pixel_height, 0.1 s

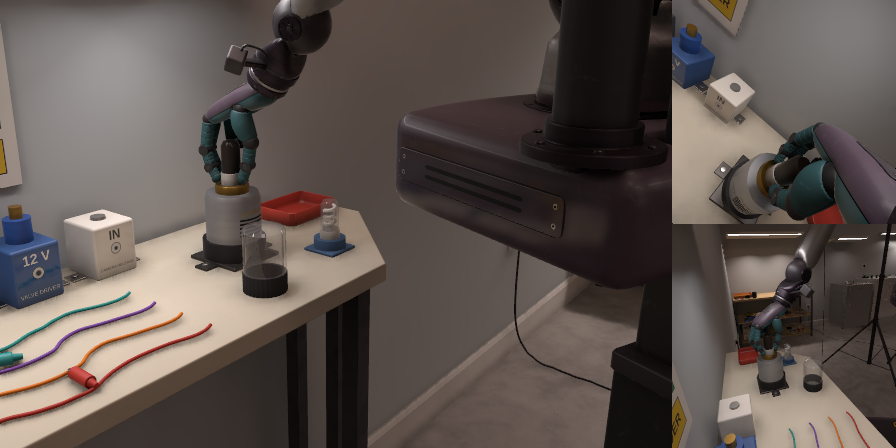R -147 259 1015, 0 100 0, -85 0 53, 25, tips 15 28 124, 24 68 126, 6 67 124, -10 40 63, -21 39 57. Camera 386, 0 31 95, 100 0 0

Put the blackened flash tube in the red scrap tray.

R231170129500500500484t501514496i499489497m500497499r500501499l500500499
